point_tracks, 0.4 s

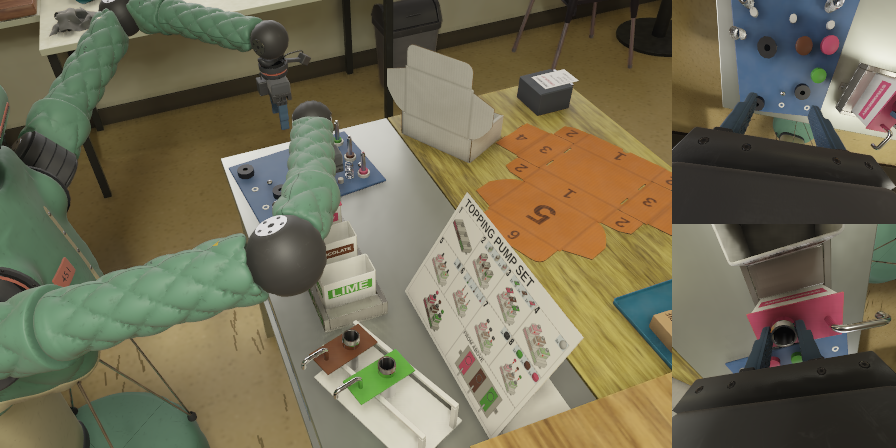R -37 -65 1482, 6 73 68, -95 26 -19, 33. L -141 -274 1607, 6 74 67, 33 62 -71, 72. Camera 1082, -6 -73 -68
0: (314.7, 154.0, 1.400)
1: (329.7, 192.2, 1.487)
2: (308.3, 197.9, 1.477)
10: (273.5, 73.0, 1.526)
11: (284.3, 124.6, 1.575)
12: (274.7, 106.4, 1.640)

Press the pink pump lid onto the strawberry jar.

0: (315.8, 162.6, 1.415)
1: (329.3, 200.3, 1.501)
2: (310.3, 205.4, 1.492)
10: (274.2, 73.2, 1.527)
11: (285.0, 124.7, 1.576)
12: (275.4, 106.6, 1.641)
